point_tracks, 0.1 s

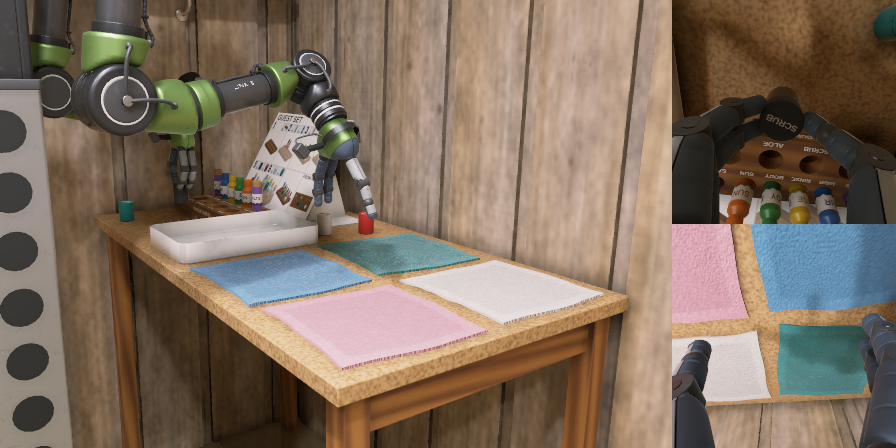R 17 -37 1140, 13 94 32, -58 -19 80, 126, tips 0 -75 146, 12 74 147, -12 74 147. L -393 -104 1598, -6 98 18, -61 -18 77, 29, tips 0 23 145, 12 -23 146, -12 -23 146. Base. Camera 1167, 1 -97 -22
0: (335.8, 137.0, 1.102)
1: (369.9, 209.4, 1.082)
2: (322.0, 196.3, 1.199)
3: (0.000, -0.075, 0.146)
4: (0.012, 0.074, 0.147)
5: (-0.012, 0.074, 0.147)
10: (179.9, 133.9, 1.577)
11: (175.1, 180.6, 1.617)
12: (183.3, 183.0, 1.579)
13: (0.000, 0.023, 0.145)
14: (0.012, -0.023, 0.146)
15: (-0.012, -0.023, 0.146)
base: (0.000, 0.000, 0.000)

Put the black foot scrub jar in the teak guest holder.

0: (335.8, 137.1, 1.102)
1: (369.9, 209.5, 1.082)
2: (322.0, 196.2, 1.198)
10: (192.7, 131.7, 1.621)
11: (189.3, 177.5, 1.656)
12: (194.9, 179.1, 1.629)
13: (0.000, 0.011, 0.141)
14: (0.012, -0.013, 0.143)
15: (-0.012, -0.013, 0.143)
